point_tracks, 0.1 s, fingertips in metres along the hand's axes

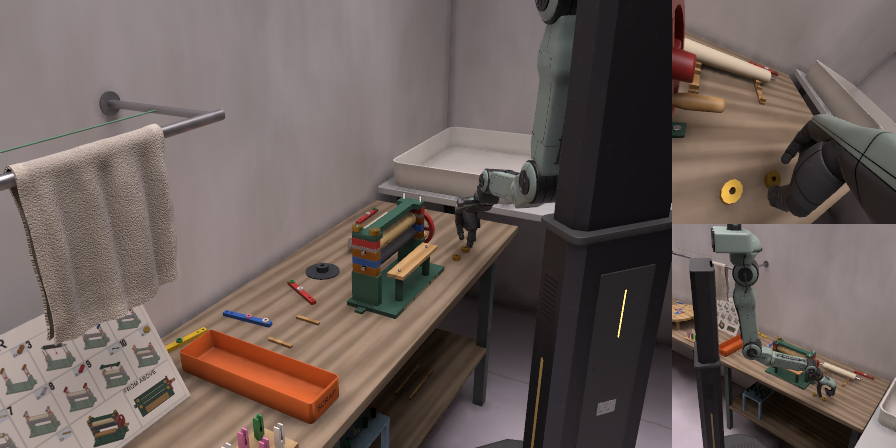R 409 47 1971, 3 92 39, -24 -37 90, 23, tips 20 28 148, 20 86 150, 8 52 89, -13 48 79. Base. Camera 866, -3 -92 -39
0: (466.7, 202.3, 1.924)
1: (467.6, 240.5, 1.952)
2: (461.9, 235.2, 1.990)
3 thumb: (0.020, 0.028, 0.148)
4 index: (0.020, 0.086, 0.150)
5 middle: (0.008, 0.052, 0.089)
6 ring: (-0.013, 0.048, 0.079)
base: (0.000, 0.000, 0.000)

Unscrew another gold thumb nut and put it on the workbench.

0: (465.8, 186.8, 1.899)
1: (466.8, 225.3, 1.930)
2: (460.9, 221.0, 1.962)
3 thumb: (0.020, 0.029, 0.148)
4 index: (0.020, 0.084, 0.150)
5 middle: (0.008, 0.052, 0.090)
6 ring: (-0.013, 0.048, 0.080)
